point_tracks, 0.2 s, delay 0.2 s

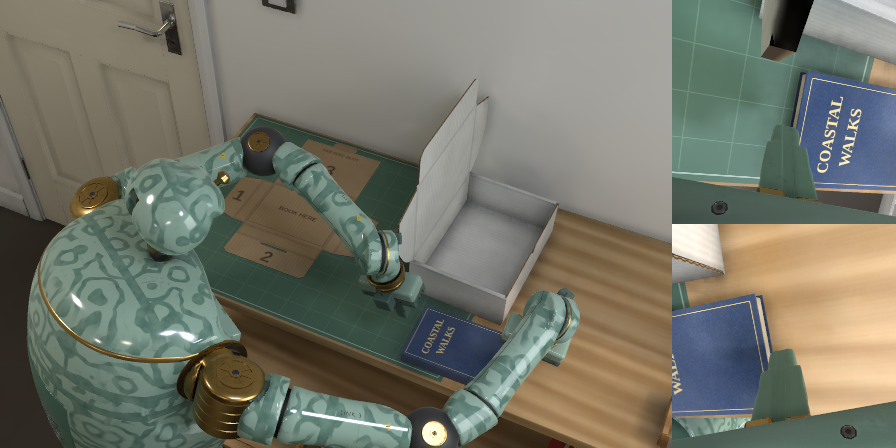R 347 245 1670, -3 44 90, 91 38 -15, 0. L 130 167 1742, 28 56 78, 86 21 -46, 0. Base. Camera 2269, -2 -69 -72
0: (537.2, 333.6, 1.562)
1: (517.0, 352.9, 1.671)
2: (527.1, 357.2, 1.668)
10: (387.5, 277.4, 1.649)
11: (406.9, 310.4, 1.738)
12: (397.6, 307.8, 1.747)
base: (0.000, 0.000, 0.000)

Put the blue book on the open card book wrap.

0: (536.4, 336.8, 1.569)
1: (516.4, 355.8, 1.678)
2: (526.6, 360.1, 1.675)
10: (386.9, 281.1, 1.654)
11: (406.3, 313.8, 1.743)
12: (397.1, 311.1, 1.752)
